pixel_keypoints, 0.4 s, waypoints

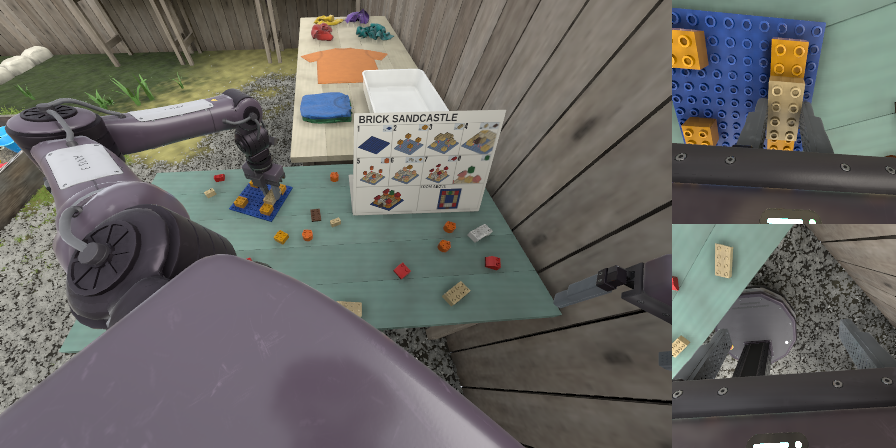R 377 140 302, 0 57 82, 77 52 -36, 110. L -212 -99 742, 0 56 83, 94 27 -19, 30. Base. Head 39 55. Camera 596, 0 -56 -83

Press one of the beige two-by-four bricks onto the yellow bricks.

R887617497722608498840707498 L426417516439459517434456510 B500500501 E499500
